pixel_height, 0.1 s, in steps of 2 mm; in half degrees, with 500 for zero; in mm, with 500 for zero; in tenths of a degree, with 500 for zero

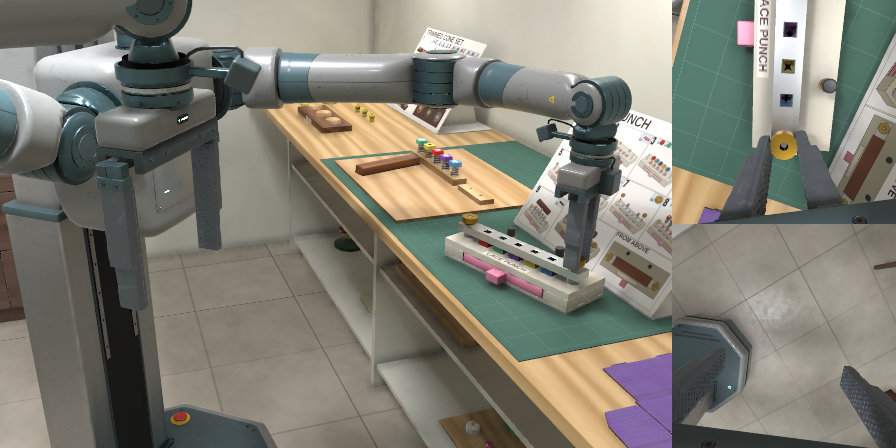R -162 311 633, 0 100 0, -35 0 -94, 128. L 395 496 1035, 0 100 0, 67 0 74, 27. Base. Camera 1382, 0 39 92, 100 0 0

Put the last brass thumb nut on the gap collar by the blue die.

R174263536500500500500 L575257443501507501473 B500500500
